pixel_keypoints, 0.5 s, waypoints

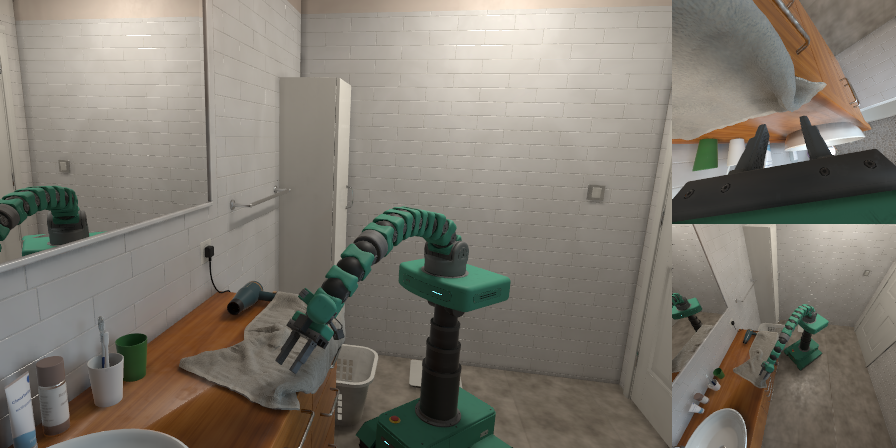R -116 336 1053, -54 77 -35, 71 18 -69, 44. Camera 799, 3 -98 -20

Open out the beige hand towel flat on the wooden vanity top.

R468580625444635645461647659
